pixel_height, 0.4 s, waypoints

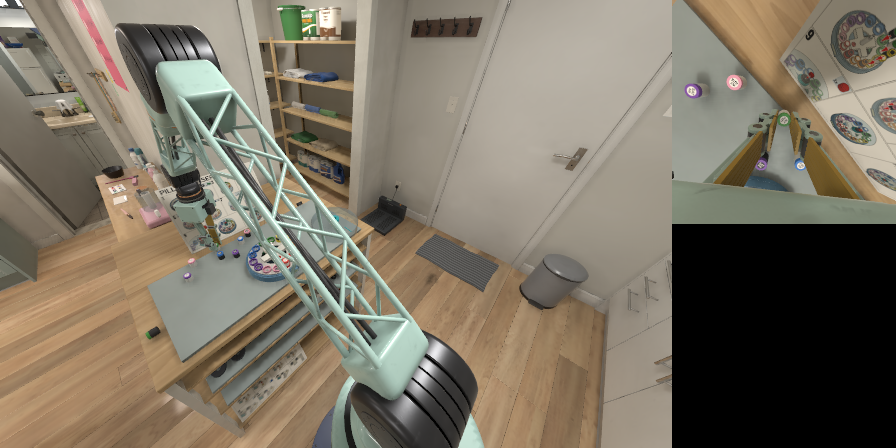R -534 691 707, 0 100 0, 6 0 100, 25. Base. Camera 746, 0 64 77, 100 0 0

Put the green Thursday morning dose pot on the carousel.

R218236091500500500495 B500500500
